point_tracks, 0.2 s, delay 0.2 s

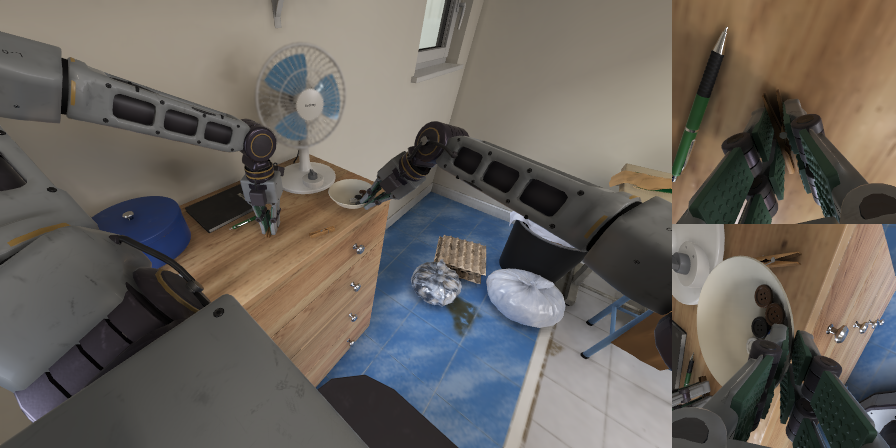R 93 -66 660, -45 36 82, 61 80 -2, 6. L -177 -1 679, -1 76 65, 100 6 -6, 12. Camera 454, 0 -77 -64
0: (401.1, 174.1, 0.562)
1: (367.5, 193.9, 0.660)
2: (373.6, 201.8, 0.660)
10: (261.7, 184.5, 0.601)
11: (275.3, 223.1, 0.678)
12: (263.8, 222.3, 0.680)

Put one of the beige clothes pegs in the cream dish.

0: (401.2, 174.1, 0.562)
1: (368.2, 194.8, 0.660)
2: (372.9, 200.8, 0.659)
10: (261.2, 182.4, 0.596)
11: (272.9, 221.3, 0.674)
12: (265.4, 220.8, 0.675)
